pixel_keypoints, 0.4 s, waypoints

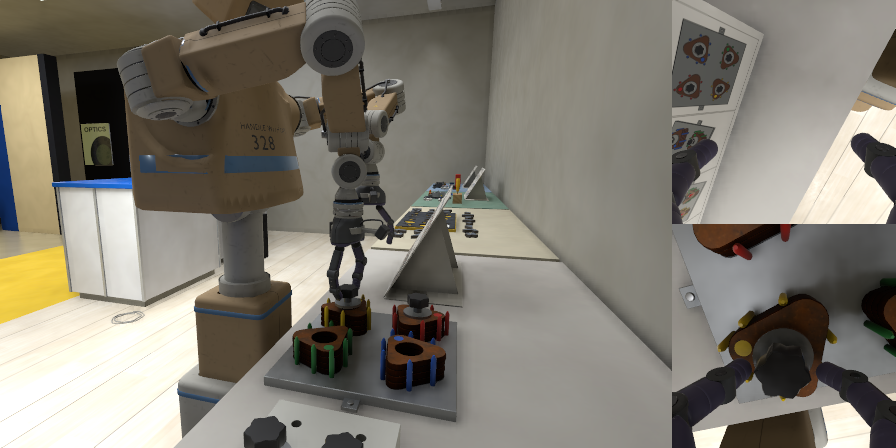R 23 130 772, 0 99 17, -55 14 -82, 49, tips 0 -33 146, 0 32 146. L 87 43 1035, 0 99 17, -99 2 -12, 102, tips 0 60 146, 0 -59 147. Base. Camera 352, 0 -99 -17

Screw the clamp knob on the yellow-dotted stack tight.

R511507500504585508517603492t500499500i500501500 L531456500t500500500i500499500 B500500500
